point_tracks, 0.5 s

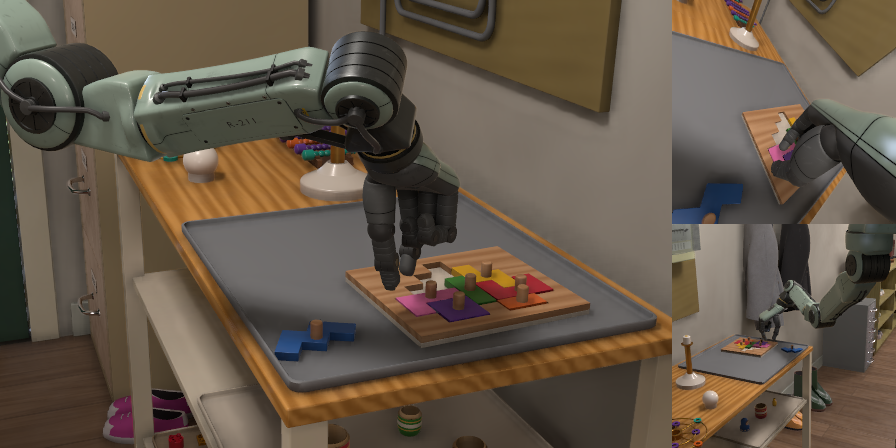R 71 47 1072, 0 94 34, 51 -29 81, 10, tips 19 35 149, 21 76 150, 8 53 89, -13 48 80. Camera 478, 1 -94 -34
0: (402.1, 160.7, 1.031)
1: (392.9, 270.1, 1.059)
2: (405.3, 261.2, 1.084)
3: (0.019, 0.035, 0.149)
4: (0.021, 0.076, 0.150)
5: (0.008, 0.053, 0.089)
6: (-0.013, 0.048, 0.080)

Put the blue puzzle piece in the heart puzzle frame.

0: (327.2, 179.7, 0.977)
1: (318.0, 294.2, 1.006)
2: (334.0, 284.3, 1.030)
4: (0.021, 0.077, 0.150)
6: (-0.013, 0.048, 0.079)
